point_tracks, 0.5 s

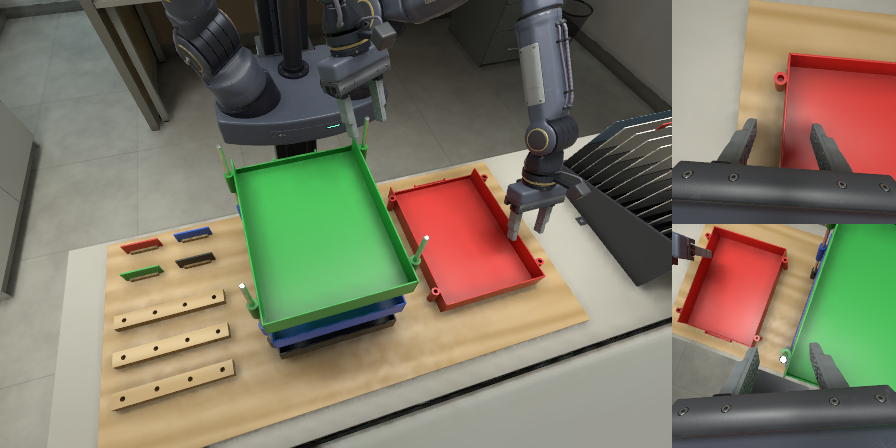R 54 -180 619, 25 75 61, -76 55 -36, 56. L 429 15 789, 9 82 56, -96 22 -17, 60. Base. Camera 749, 3 -52 -85
0: (350.3, 50.1, 0.545)
1: (380.9, 112.1, 0.632)
2: (349.5, 131.2, 0.605)
10: (537.4, 182.5, 0.721)
11: (509.5, 233.8, 0.782)
12: (540.3, 225.7, 0.796)
base: (0.000, 0.000, 0.000)

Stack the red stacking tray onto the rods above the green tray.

0: (384.4, 28.4, 0.512)
1: (412.5, 98.3, 0.597)
2: (377.6, 117.1, 0.570)
10: (537.2, 182.4, 0.721)
11: (509.3, 233.7, 0.782)
12: (540.1, 225.6, 0.795)
